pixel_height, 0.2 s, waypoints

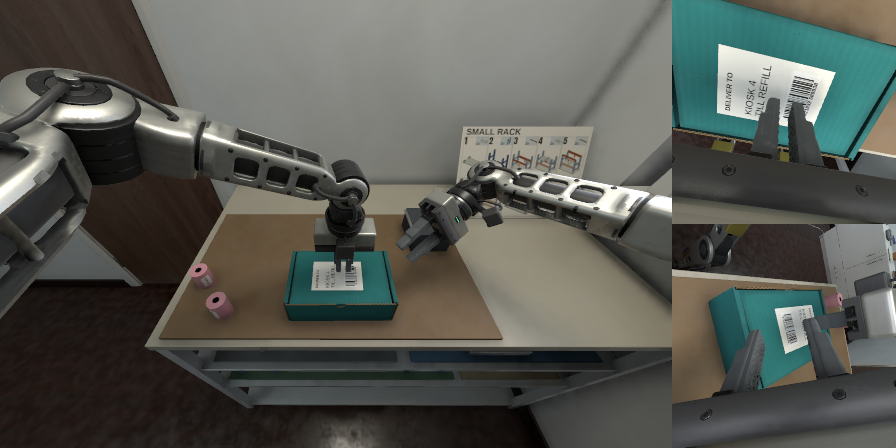R 149 353 300, -73 53 -42, -59 -81 0, 40. L 16 401 297, 0 100 0, 100 0 0, 11. Base. Head 0 43. Camera 528, 0 68 73, 100 0 0

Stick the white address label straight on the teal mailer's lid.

R407249175500500500500 L321261144499500500505
